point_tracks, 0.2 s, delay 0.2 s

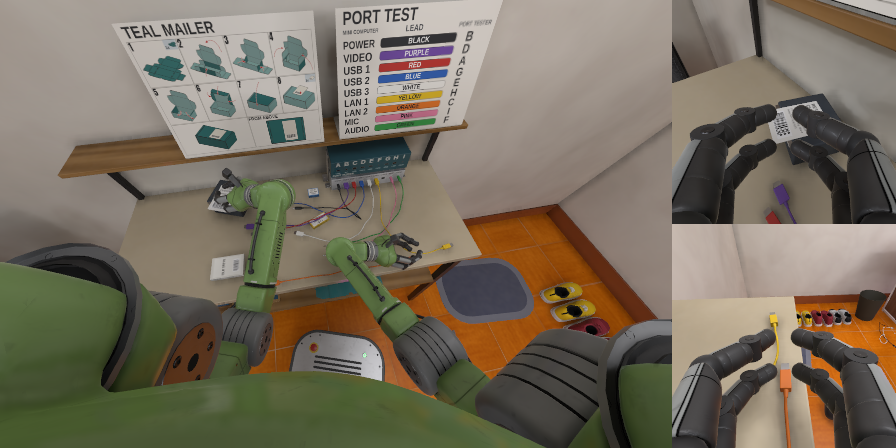R 247 86 716, 92 3 38, 18 84 -51, 13, tips 18 -14 147, 18 14 146, -18 15 147, -18 -15 147. L -340 -93 697, -78 -11 61, 47 -75 46, 13, tips 18 15 146, 18 -14 147, -18 -14 147, -18 15 147. Base. Camera 732, 0 -52 -85
0: (380.5, 250.2, 0.671)
1: (410.5, 245.2, 0.725)
2: (414.1, 254.4, 0.708)
3: (0.018, -0.014, 0.147)
4: (0.018, 0.014, 0.146)
5: (-0.018, 0.015, 0.147)
6: (-0.018, -0.015, 0.147)
10: (246.4, 194.3, 0.623)
11: (229.3, 189.5, 0.705)
12: (221.9, 196.9, 0.690)
13: (0.018, 0.015, 0.146)
14: (0.018, -0.014, 0.147)
15: (-0.018, -0.014, 0.147)
16: (-0.018, 0.015, 0.147)
base: (0.000, 0.000, 0.000)

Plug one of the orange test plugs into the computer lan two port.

0: (376.7, 256.6, 0.708)
1: (405.4, 251.4, 0.763)
2: (408.8, 260.3, 0.746)
5: (-0.018, 0.016, 0.147)
10: (246.4, 194.1, 0.624)
11: (229.2, 189.4, 0.705)
12: (221.9, 196.7, 0.690)
13: (0.018, 0.015, 0.147)
14: (0.018, -0.015, 0.147)
15: (-0.018, -0.015, 0.147)
